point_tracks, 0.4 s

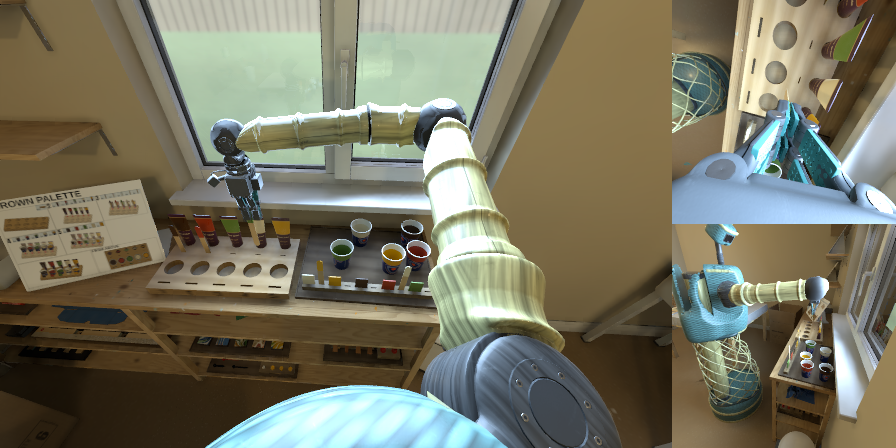R -249 -30 761, 1 75 66, 6 -66 75, 1. Base. Head -37 42. Camera 741, 0 -74 -67
0: (241.0, 177.8, 0.681)
1: (250.0, 215.2, 0.753)
2: (252.2, 210.7, 0.768)
base: (0.000, 0.000, 0.000)
head: (-0.639, 0.732)

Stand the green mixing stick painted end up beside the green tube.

0: (215.0, 182.2, 0.724)
1: (225.7, 216.8, 0.797)
2: (228.0, 212.7, 0.812)
